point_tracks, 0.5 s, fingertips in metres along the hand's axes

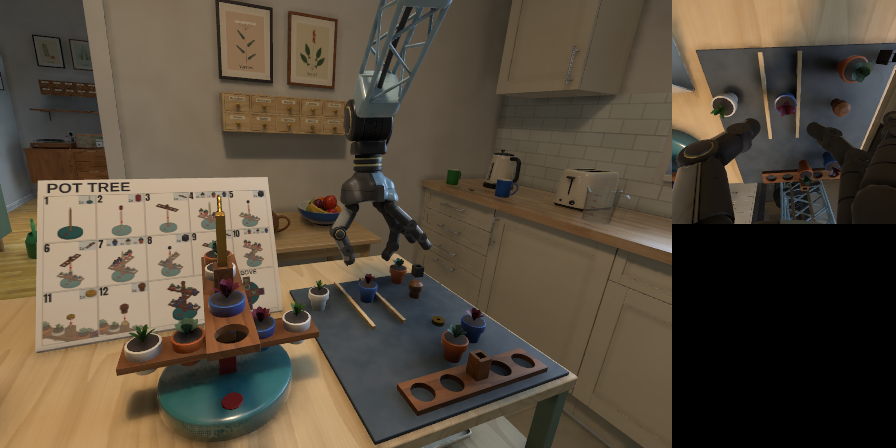R 71 63 736, 3 98 21, 95 -9 29, 63, tips 0 -45 176, 30 125 157, 0 42 178, -30 124 157. Camera 399, 5 -95 -29
0: (367.1, 197.1, 0.711)
1: (349.5, 253.9, 0.724)
2: (384.8, 249.6, 0.748)
3 thumb: (0.000, -0.045, 0.176)
4 index: (0.030, 0.125, 0.157)
5 middle: (0.000, 0.042, 0.178)
6 ring: (-0.030, 0.124, 0.157)

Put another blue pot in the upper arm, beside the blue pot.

0: (368.8, 208.3, 0.723)
1: (351.3, 264.1, 0.736)
2: (386.3, 259.4, 0.761)
6 ring: (-0.030, 0.125, 0.157)
